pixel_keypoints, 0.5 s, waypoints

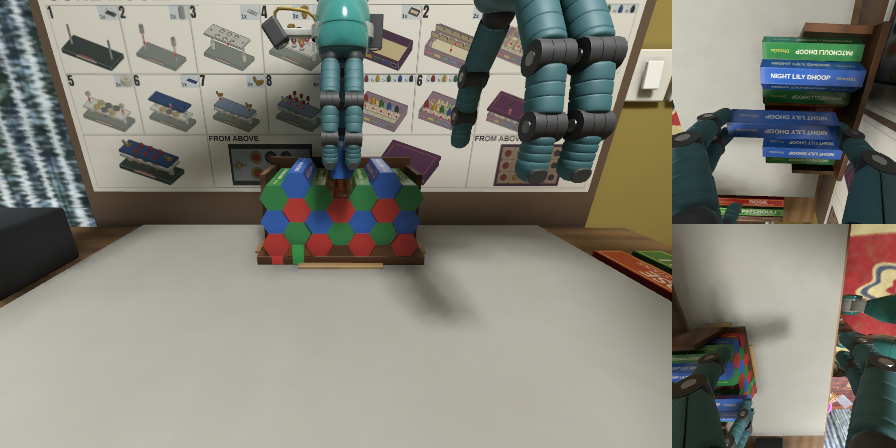R 121 -64 226, 1 93 37, -1 37 -93, 119, tips 0 -69 146, 12 68 147, -12 68 147. L 7 -93 356, 0 94 35, 2 -35 94, 110, tips 0 63 146, 12 -64 147, -12 -63 147. Base. Head 0 21. Camera 194, 0 -94 -35

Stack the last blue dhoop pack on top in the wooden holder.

R707115482631380476734422478t500501500i500499500m500500500 L505215501505380486504398529t500490502i500508502m500508502 B500500500 E500499
